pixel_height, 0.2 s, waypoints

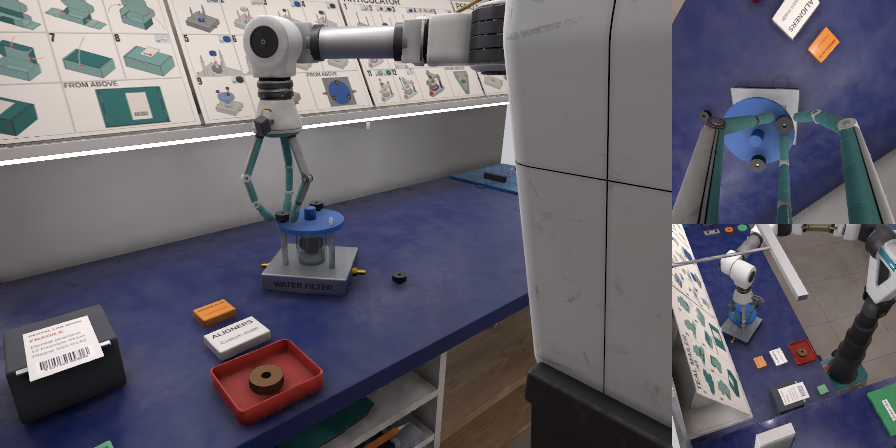R -101 267 786, 0 100 0, -77 0 63, 34, tips 0 -24 200, 20 12 200, -20 12 200. Base. Camera 408, -1 35 94, 100 2 0

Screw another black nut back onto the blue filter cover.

R282212141500506500488t500507500i495497500m504497500 B501500500
